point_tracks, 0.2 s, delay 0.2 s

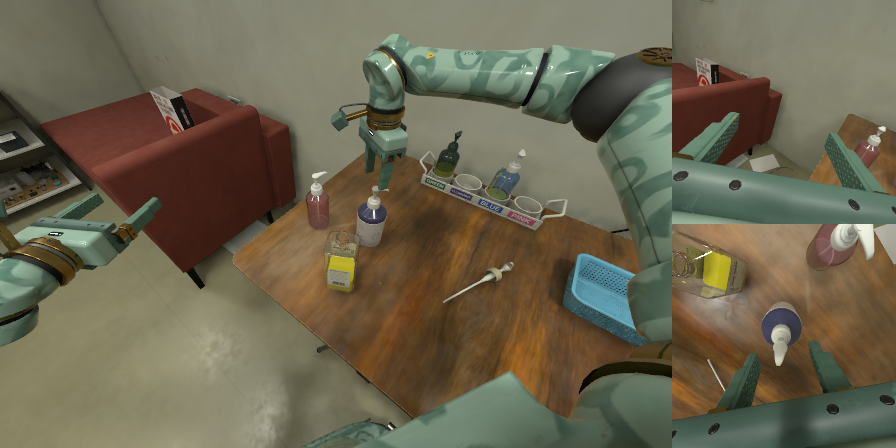R 90 -109 549, 1 67 74, -36 -69 63, 56. L -375 -36 431, 8 -64 76, 100 8 -4, 100. Base. Head -20 48. Camera 556, 0 -67 -74
0: (382.3, 122.4, 0.460)
1: (383.4, 184.6, 0.525)
2: (367.5, 165.4, 0.573)
10: (58.0, 252.3, 0.340)
11: (155.3, 205.0, 0.429)
12: (89.9, 199.9, 0.434)
base: (0.000, 0.000, 0.000)
head: (-0.349, 0.837)

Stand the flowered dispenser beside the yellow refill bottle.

0: (382.4, 124.8, 0.462)
1: (391.9, 180.2, 0.541)
2: (359.0, 172.8, 0.561)
10: (57.9, 252.3, 0.339)
11: (155.3, 205.0, 0.428)
12: (89.8, 199.9, 0.433)
head: (-0.347, 0.837)
